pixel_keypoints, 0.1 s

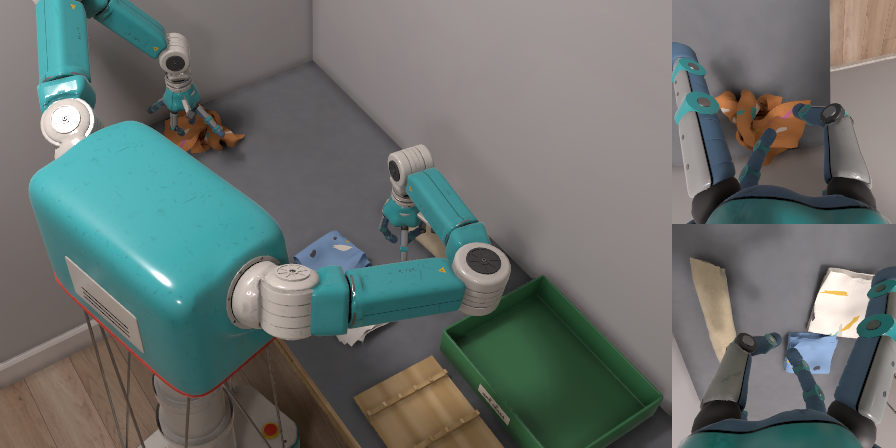R 134 29 1744, -3 65 76, -100 -3 -1, 12, tips 0 -13 123, 96 0 108, 0 13 123, -95 0 109. L -356 -234 2009, -1 65 76, -41 69 -60, 30, tips 0 22 123, 96 0 109, 0 -22 123, -97 0 108. Base. Camera 1484, 2 -65 -76

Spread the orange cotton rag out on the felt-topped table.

R569461500573520500554519500t500500500i499500501m500499499r499500499 L343296502344363502355344502t500500500i501500500m500500500r499500500 B500500500
